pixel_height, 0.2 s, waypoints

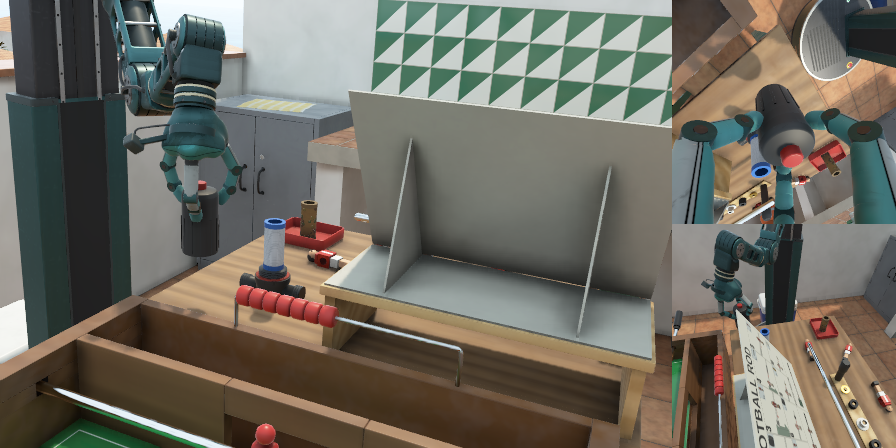R -193 302 1016, 0 96 29, -1 -29 96, 50, tips 0 -34 152, 29 17 151, -28 16 152. Camera 480, 2 31 95, 100 -6 0

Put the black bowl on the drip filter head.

R199187199500500500485t500522492i473484487m527485487
